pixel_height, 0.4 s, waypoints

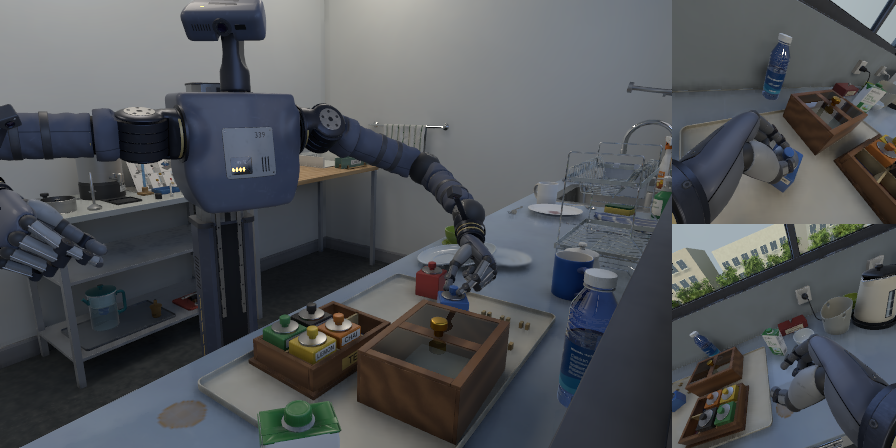R -307 183 546, 77 57 29, 36 0 -93, 18, tips 15 24 124, 15 70 126, 6 43 74, -10 40 66, -21 39 60. L 237 353 837, -64 60 -48, -60 0 80, 7, tips 15 -31 124, 16 -61 126, 7 -45 62, -10 -43 56, -22 -42 51. Base. Camera 431, 0 26 97, 100 0 0

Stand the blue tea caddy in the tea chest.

R093252248499500501499t500500500i500500500m500499498r500500499l500500500 L454285081503489497510t501507500i500493499m500501505r500501503l500501502 B500500500
